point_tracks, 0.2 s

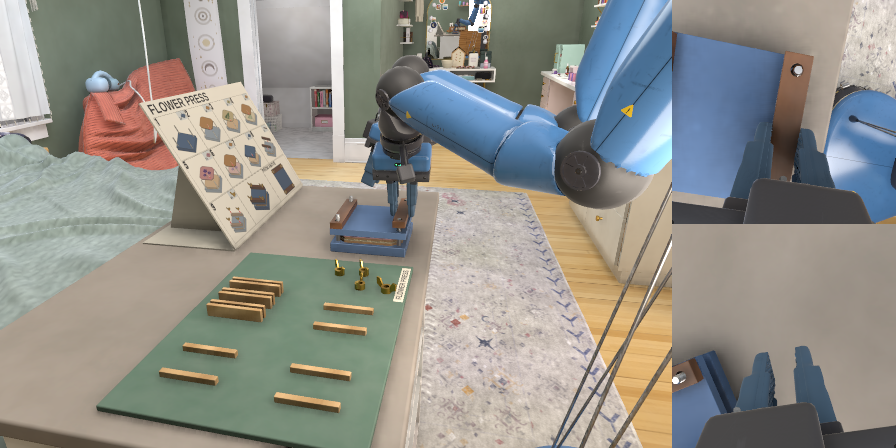R 76 -99 1041, -29 83 48, 44 -33 84, 20. L 122 -31 887, 10 76 64, 97 6 -23, 21. Base. Camera 362, -2 -93 -36
0: (390.1, 124.5, 0.983)
1: (367.0, 178.9, 1.024)
2: (374.1, 174.2, 1.057)
10: (400.8, 149.1, 0.810)
11: (413.3, 206.5, 0.882)
12: (390.7, 205.3, 0.891)
base: (0.000, 0.000, 0.000)

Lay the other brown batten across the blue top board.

0: (390.1, 124.5, 0.983)
1: (367.0, 178.8, 1.024)
2: (374.1, 174.2, 1.057)
10: (400.7, 152.2, 0.812)
11: (410.3, 209.0, 0.885)
12: (393.3, 208.1, 0.892)
